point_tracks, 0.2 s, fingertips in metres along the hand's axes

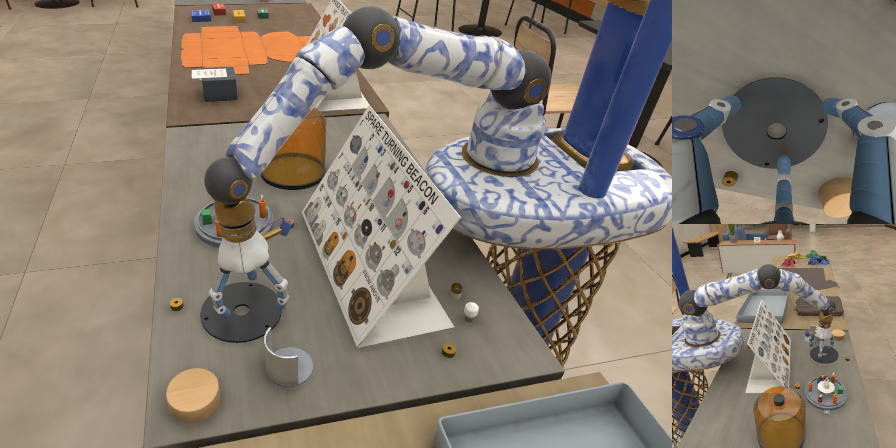R -156 134 953, 5 81 59, 15 58 -80, 100, tips 0 -62 147, 49 28 147, -49 28 147. Base. Camera 722, 4 -80 -60
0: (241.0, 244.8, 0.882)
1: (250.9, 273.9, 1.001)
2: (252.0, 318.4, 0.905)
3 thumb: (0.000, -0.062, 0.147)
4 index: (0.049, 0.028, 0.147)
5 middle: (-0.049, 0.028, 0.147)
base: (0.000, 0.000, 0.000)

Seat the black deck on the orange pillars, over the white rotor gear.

0: (238.1, 241.2, 0.885)
1: (250.6, 273.2, 0.997)
2: (244.4, 311.3, 0.915)
3 thumb: (0.000, -0.054, 0.147)
4 index: (0.039, 0.023, 0.147)
5 middle: (-0.039, 0.023, 0.147)
